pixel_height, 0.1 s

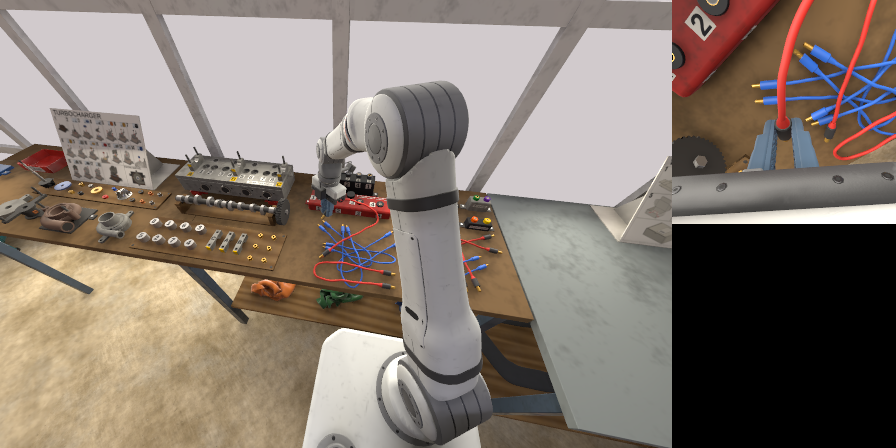R -32 563 531, -8 99 -9, 69 -1 -72, 15. Base. Head 10 50. Camera 672, 0 77 64, 100 0 0

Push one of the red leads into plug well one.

R325206115521485480486 B500500500 E500500
